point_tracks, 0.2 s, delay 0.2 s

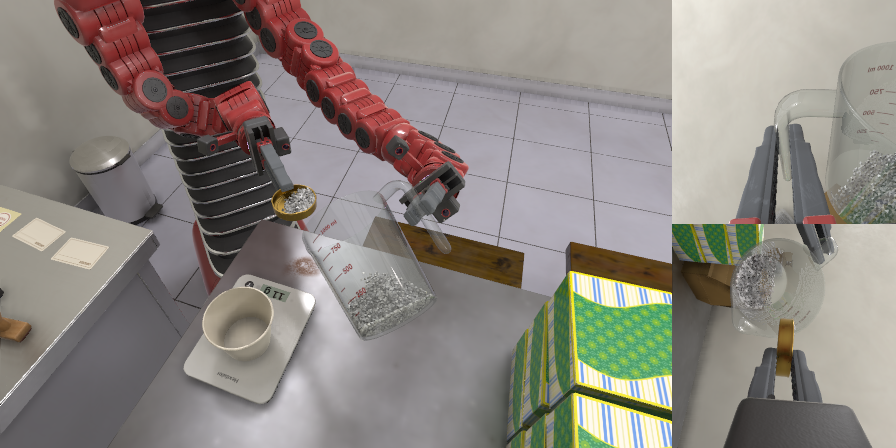R -70 -48 568, 40 64 -66, -6 -70 -71, 13. L 94 -15 454, -33 26 -91, -71 56 42, 9. Camera 695, -4 -67 -74
0: (261.2, 144.6, 0.647)
1: (286.7, 197.3, 0.579)
2: (283.3, 179.4, 0.556)
10: (431.6, 189.9, 0.563)
11: (408.9, 217.1, 0.460)
12: (429.8, 201.9, 0.448)

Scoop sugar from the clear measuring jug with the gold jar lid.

0: (265.3, 168.9, 0.681)
1: (270.7, 223.3, 0.605)
2: (268.5, 213.7, 0.590)
10: (473.6, 164.4, 0.605)
11: (472.2, 198.5, 0.506)
12: (487.9, 191.6, 0.497)
